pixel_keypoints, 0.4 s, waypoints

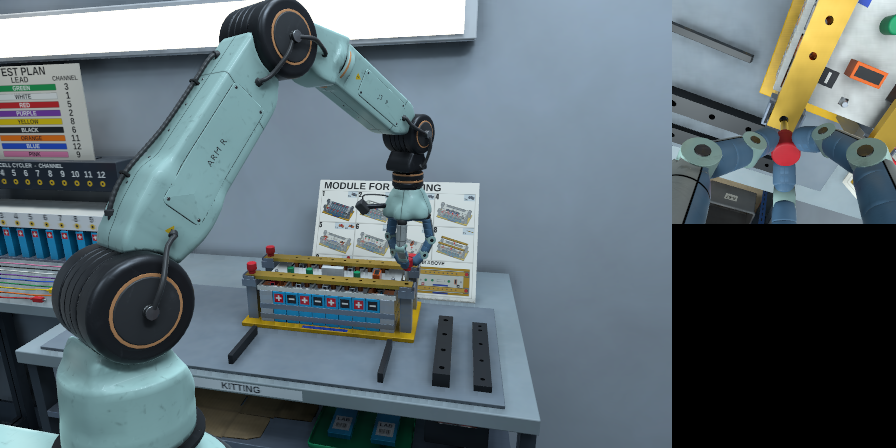R 142 72 978, 3 96 28, 38 -27 89, 15, tips 0 -13 146, 13 8 146, -15 9 146. Base. Camera 526, -3 -96 -28

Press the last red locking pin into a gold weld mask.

R569471495567561503570552497t500524485i471483478m528483479
